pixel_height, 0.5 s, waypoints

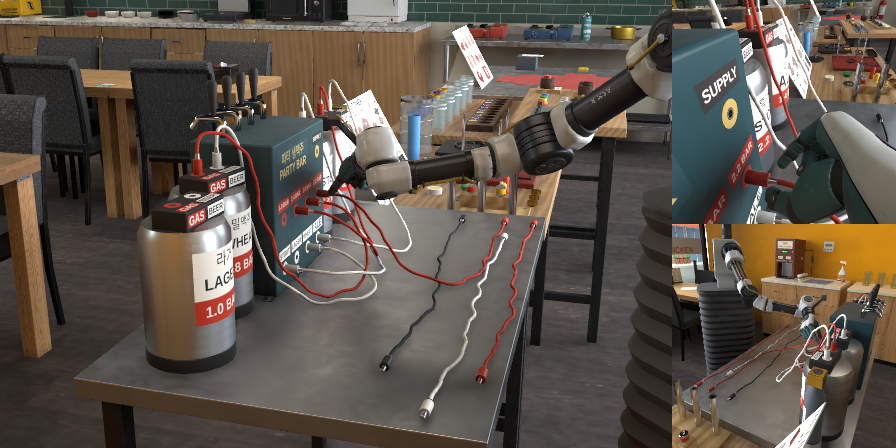R -1 467 1760, -55 75 36, 39 -15 91, 11, tips 15 28 124, 15 66 125, 7 44 73, -10 41 65, -21 40 59. Base. Camera 630, 0 30 95, 100 0 0

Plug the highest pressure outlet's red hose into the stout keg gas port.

R359172202530483467500t500501500i500501500m500500501r500499501l500500500 B500500500
